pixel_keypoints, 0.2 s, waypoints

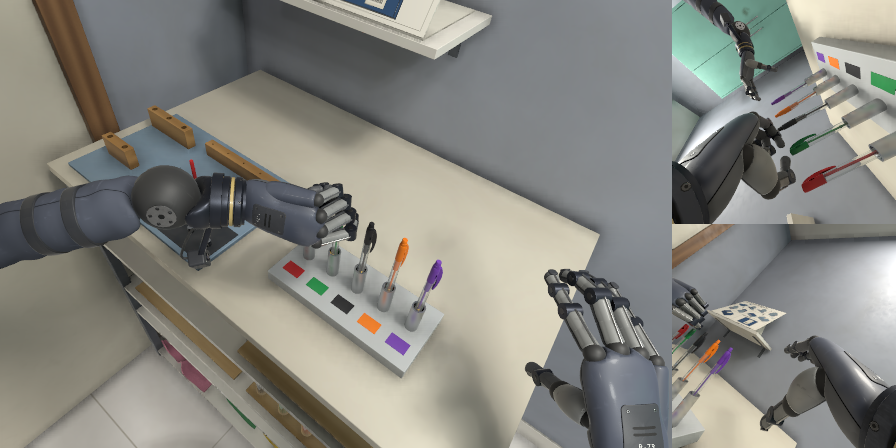R 227 112 433, -10 -37 92, 4 -93 -37, 96, tips 15 -12 123, 21 106 124, 4 106 125, -13 107 122, -28 104 102. L 12 -29 544, 70 -35 62, -69 -56 46, 6, tips 17 -32 106, 18 -62 108, 6 -44 74, -9 -41 66, -21 -39 60. Base. Camera 553, 8 -68 -72

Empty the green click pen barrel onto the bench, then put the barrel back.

R795788499696717499721583500t500500500i500500500m500500500r500500500l500500500 L438506485501450489516467485t500502500i500499500m499500500l500500500 B500500500
